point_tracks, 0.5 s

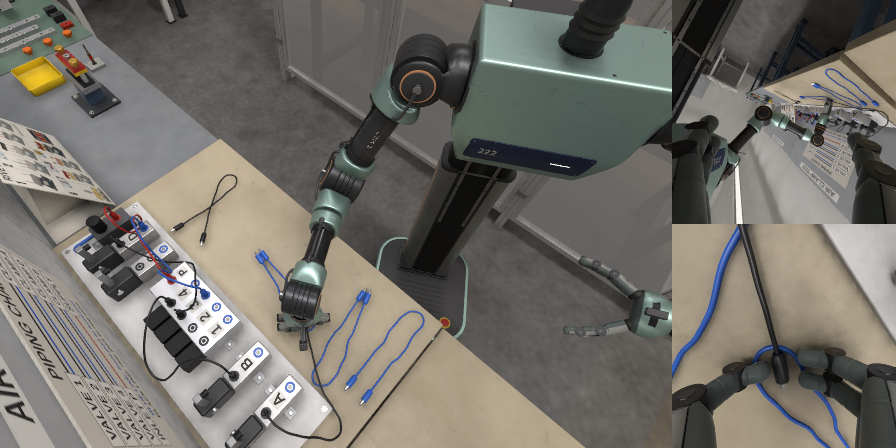R -84 261 953, -6 45 89, -99 7 -10, 24, tips 0 -21 130, 12 20 131, -12 20 131. L 508 150 761, -84 -21 50, -32 94 -14, 126, tips 0 75 145, 12 -74 147, -12 -74 147. Base. Camera 1780, 2 -51 -86
0: (301.9, 312.1, 0.846)
1: (311.4, 322.1, 0.955)
2: (294.5, 323.7, 0.951)
3: (0.000, -0.021, 0.130)
4: (0.012, 0.020, 0.131)
5: (-0.012, 0.020, 0.131)
10: (652.1, 314.4, 0.701)
11: (570.8, 329.5, 0.751)
12: (586.4, 261.8, 0.771)
13: (0.000, 0.075, 0.145)
14: (0.012, -0.074, 0.147)
15: (-0.012, -0.074, 0.147)
base: (0.000, 0.000, 0.000)

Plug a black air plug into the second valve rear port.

0: (308.4, 313.5, 0.854)
1: (312.8, 323.1, 0.964)
2: (296.2, 325.8, 0.954)
4: (0.012, 0.021, 0.131)
5: (-0.012, 0.021, 0.131)
10: (652.3, 314.3, 0.701)
11: (570.9, 329.3, 0.751)
12: (586.6, 261.7, 0.771)
